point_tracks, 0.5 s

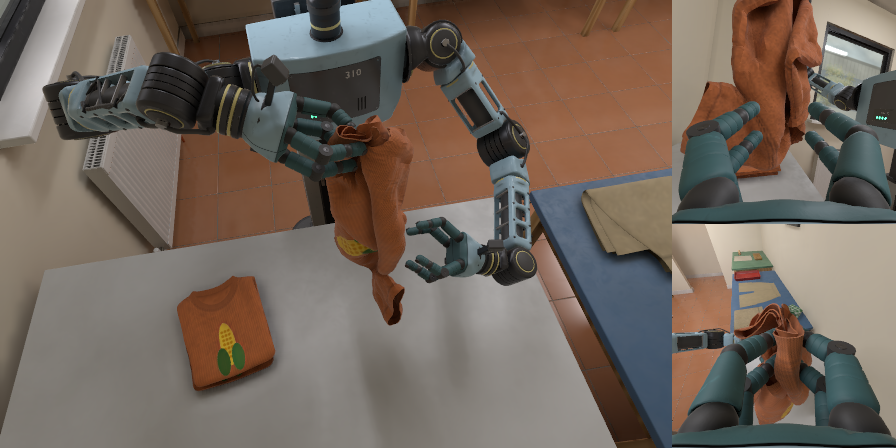R 19 -94 506, 95 27 18, -13 83 -54, 2, tips 16 -6 131, 19 12 132, -19 9 132, -19 -8 131. L 153 40 747, -94 -21 -28, 9 -92 39, 49, tips 19 33 131, 19 -33 131, -19 -33 131, -19 33 131. Base. Camera 1753, -6 -53 -84
0: (257.1, 118.8, 0.484)
1: (351.1, 142.1, 0.511)
2: (349.1, 155.0, 0.500)
3: (0.016, -0.006, 0.131)
4: (0.019, 0.012, 0.132)
5: (-0.019, 0.009, 0.132)
6: (-0.019, -0.008, 0.131)
10: (470.2, 256.4, 0.781)
11: (416.7, 227.4, 0.761)
12: (416.3, 262.2, 0.734)
13: (0.019, 0.033, 0.131)
14: (0.019, -0.033, 0.131)
15: (-0.019, -0.033, 0.131)
16: (-0.019, 0.033, 0.131)
base: (0.000, 0.000, 0.000)

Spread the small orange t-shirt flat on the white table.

0: (256.8, 118.6, 0.484)
1: (350.8, 142.5, 0.511)
2: (349.0, 154.2, 0.500)
3: (0.019, 0.023, 0.112)
4: (0.019, -0.029, 0.101)
5: (-0.019, -0.032, 0.100)
6: (-0.019, 0.030, 0.101)
10: (458.9, 254.6, 0.787)
11: (412.7, 220.2, 0.750)
12: (410.4, 255.4, 0.723)
